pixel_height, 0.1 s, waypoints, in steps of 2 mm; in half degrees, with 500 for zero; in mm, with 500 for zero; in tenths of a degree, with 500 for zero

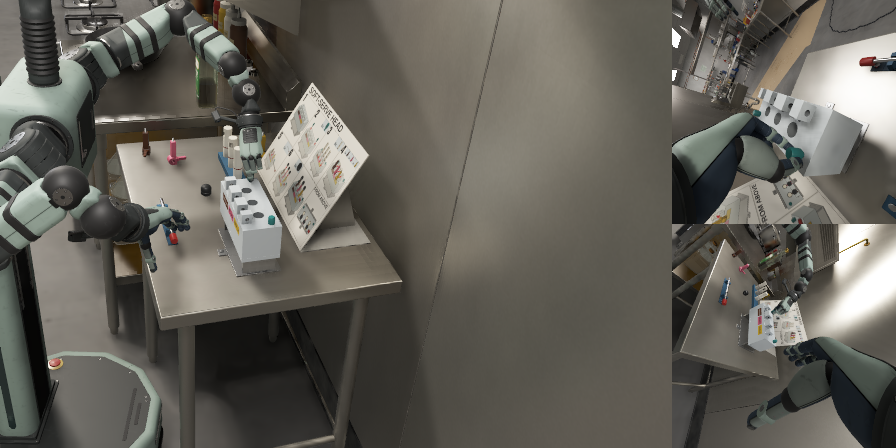R -229 821 1101, 32 93 18, 25 -27 93, 81, tips 13 -10 103, 18 89 104, 3 90 105, -11 90 102. L -112 944 1588, 18 98 2, -9 0 100, 5, tips 13 -26 104, 13 -48 105, 6 -38 53, -8 -36 47. Base. Camera 1954, 6 56 83, 99 -10 0

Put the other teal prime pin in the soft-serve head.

R164245567500500500500t500500500i500500500r500500500 L250175504500500500495t500496499i500504499m500501501r500501501 B501500500
